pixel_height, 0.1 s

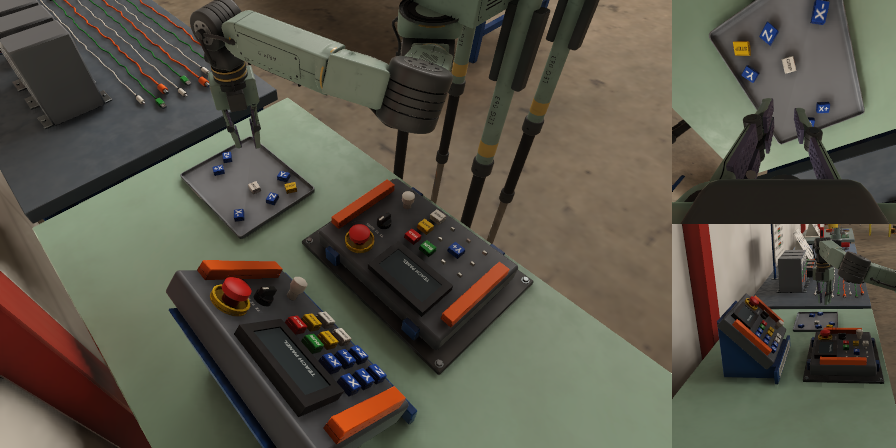R -211 610 745, 1 100 0, -97 1 -26, 26. Base. Camera 716, -3 77 63, 100 3 0

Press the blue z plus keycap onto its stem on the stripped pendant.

R226130102499505501500 B500500500
